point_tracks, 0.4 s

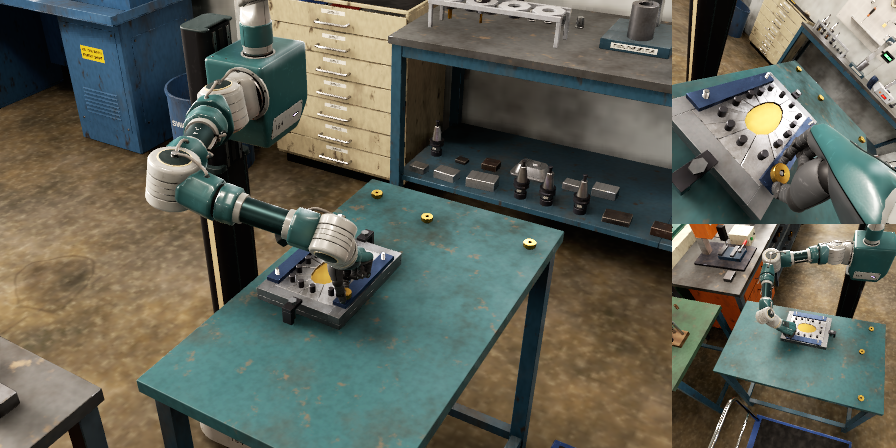R 15 133 1540, 2 84 54, 29 -52 80, 12, tips 12 28 124, 16 65 126, 6 45 62, -10 43 56, -22 42 51. Base. Camera 993, -3 -85 -53
0: (341.7, 240.0, 1.475)
1: (340.4, 294.5, 1.527)
2: (345.0, 285.0, 1.552)
3: (0.012, 0.028, 0.124)
4: (0.016, 0.065, 0.126)
5: (0.006, 0.045, 0.062)
6: (-0.010, 0.043, 0.056)
7: (-0.022, 0.042, 0.051)
base: (0.000, 0.000, 0.000)

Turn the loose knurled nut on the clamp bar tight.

0: (341.4, 240.1, 1.475)
1: (339.6, 295.6, 1.524)
2: (345.3, 284.2, 1.555)
3: (0.013, 0.022, 0.124)
4: (0.016, 0.071, 0.125)
5: (0.006, 0.045, 0.064)
6: (-0.010, 0.043, 0.057)
7: (-0.021, 0.042, 0.050)
